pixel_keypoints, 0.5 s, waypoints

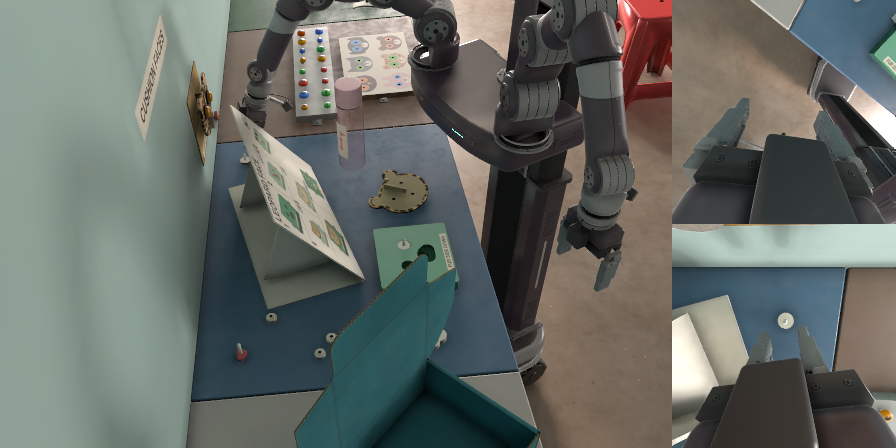R -250 -240 1910, -25 75 62, -26 -66 70, 40. L 463 77 1258, 7 71 70, -44 -61 66, 94. Base. Camera 1229, -6 -71 -70

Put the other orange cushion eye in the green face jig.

R413330512409393508402377507 L757491500724531500765590500 B500500500
